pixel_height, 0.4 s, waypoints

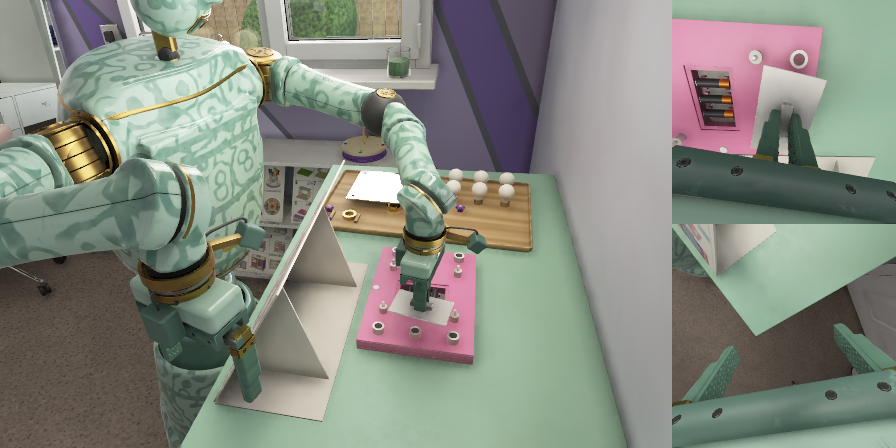R -168 418 374, 1 100 0, 85 0 -52, 110. L 113 601 668, -1 100 -1, -42 -1 -91, 11. Base. Camera 700, -4 54 84, 100 7 0

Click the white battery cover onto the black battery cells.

R208366282 L421299099500500500489 B496500512
